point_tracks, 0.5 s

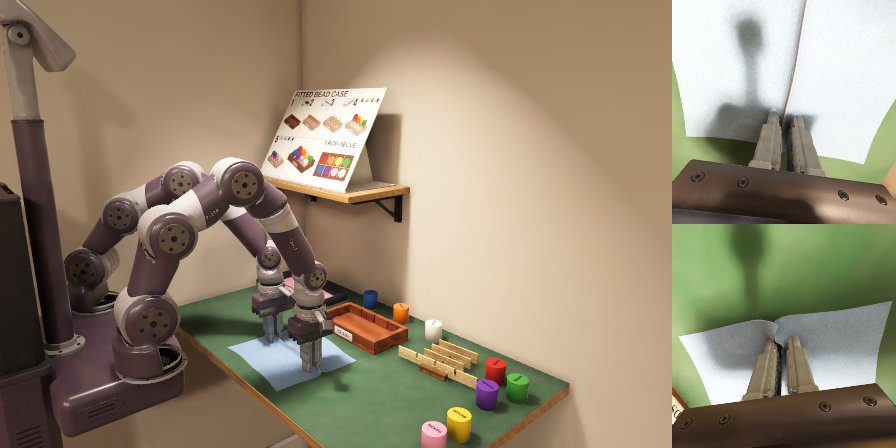R -58 329 1162, 0 97 24, -80 15 -58, 13. L -164 295 1301, 1 97 24, -80 15 -58, 13. Base. Camera 613, 0 -97 -24
0: (309.4, 315.8, 1.133)
1: (315.9, 361.1, 1.171)
2: (304.2, 365.4, 1.152)
10: (270.7, 292.5, 1.271)
11: (267.0, 337.1, 1.291)
12: (278.0, 333.5, 1.310)
base: (0.000, 0.000, 0.000)

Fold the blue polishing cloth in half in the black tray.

0: (309.5, 315.4, 1.133)
1: (314.9, 361.0, 1.170)
2: (305.3, 364.6, 1.154)
10: (270.5, 292.5, 1.271)
11: (268.0, 336.7, 1.293)
12: (277.1, 333.7, 1.309)
